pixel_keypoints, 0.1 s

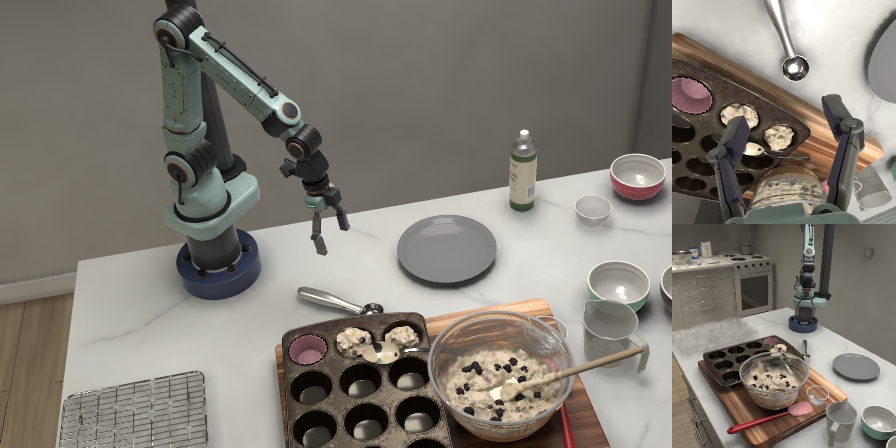R -6 22 1578, 24 78 58, 55 -60 58, 60. Camera 1266, -11 -74 -66

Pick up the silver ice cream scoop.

R477474538485571534508531534
